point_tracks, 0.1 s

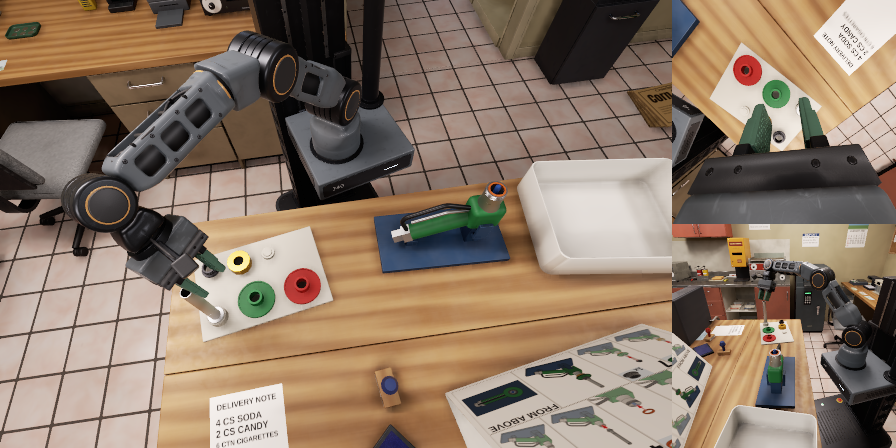R -211 85 569, 46 60 65, -44 79 -42, 36. Base. Camera 741, -5 -48 -87
0: (143.1, 232.5, 0.491)
1: (214.1, 261.3, 0.581)
2: (193.5, 291.2, 0.557)
base: (0.000, 0.000, 0.000)

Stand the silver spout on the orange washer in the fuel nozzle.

0: (124.3, 238.2, 0.494)
1: (198.0, 268.9, 0.580)
2: (174.6, 298.0, 0.558)
